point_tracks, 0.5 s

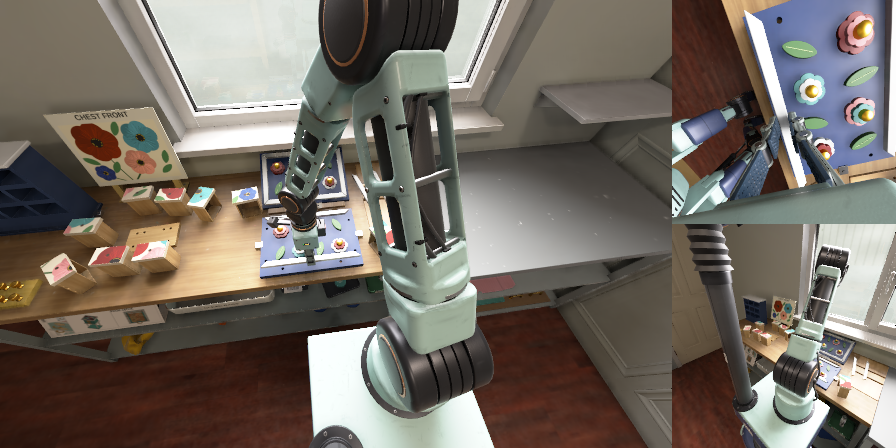R -77 100 753, 1 58 81, -13 -80 58, 17. Base. Head -8 54. Camera 740, 0 -59 -81
0: (305.6, 234.3, 0.655)
1: (310.1, 261.1, 0.742)
2: (309.2, 250.5, 0.763)
base: (0.000, 0.000, 0.000)
head: (-0.136, 0.943)

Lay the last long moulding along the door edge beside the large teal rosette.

0: (306.7, 237.4, 0.667)
1: (310.5, 262.3, 0.756)
2: (309.8, 254.0, 0.773)
